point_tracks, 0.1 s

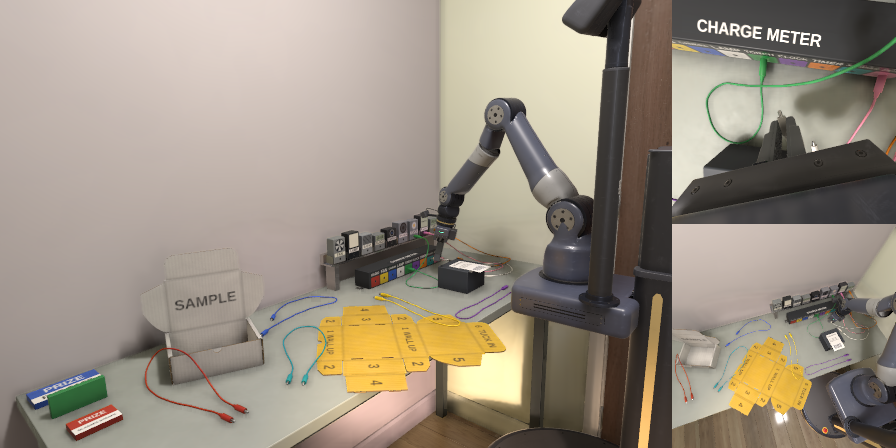R 365 118 1721, -16 95 27, 36 -20 91, 10. Base. Camera 549, -4 -98 -20
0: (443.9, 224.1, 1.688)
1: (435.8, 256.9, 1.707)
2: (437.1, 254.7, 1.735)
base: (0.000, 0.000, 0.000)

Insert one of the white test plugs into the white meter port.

0: (434.5, 226.0, 1.671)
1: (426.2, 258.2, 1.700)
2: (428.0, 256.8, 1.717)
